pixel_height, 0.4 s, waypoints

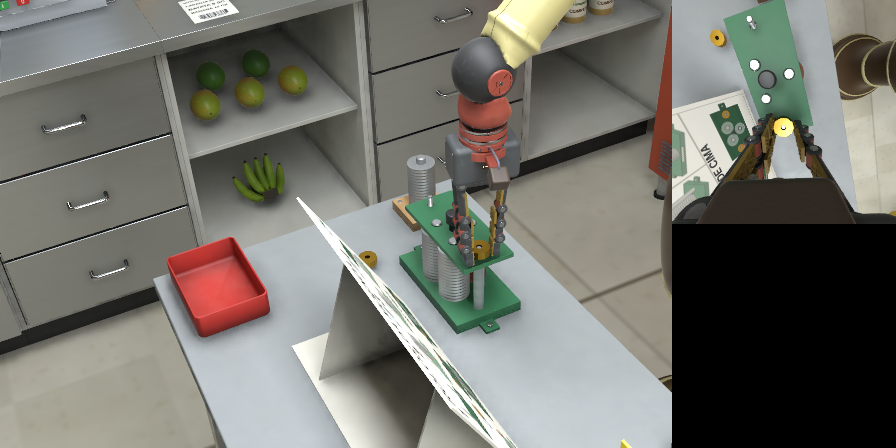R 136 825 1024, -1 100 -1, 98 1 17, 29. Base. Camera 968, -5 60 80, 100 9 0

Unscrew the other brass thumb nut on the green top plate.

R481242142502404500491 B500500500
